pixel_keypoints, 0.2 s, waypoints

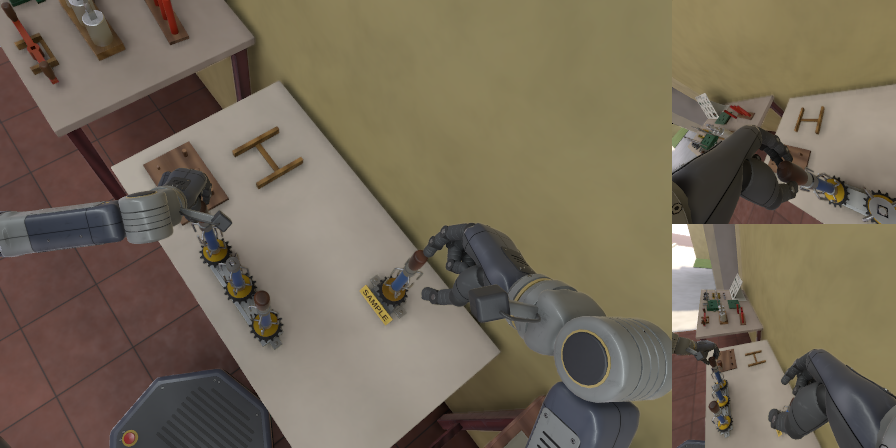R 117 58 593, -52 28 81, 12 -91 39, 24, tips 15 20 124, 15 74 125, 7 43 74, -10 40 66, -22 39 60. L -269 -33 946, -10 38 92, -15 91 -39, 24, tips 15 -26 125, 24 -65 126, 6 -64 126, -10 -40 66, -21 -39 60. Base. Camera 1946, 10 -38 -92

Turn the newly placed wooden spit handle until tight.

R672534500593597498594541501t500500500i500499500m500500500r500500500l500500499 L352431500361483504366465497t501484496i499507498m500504498r500500496l501499495 B500500500
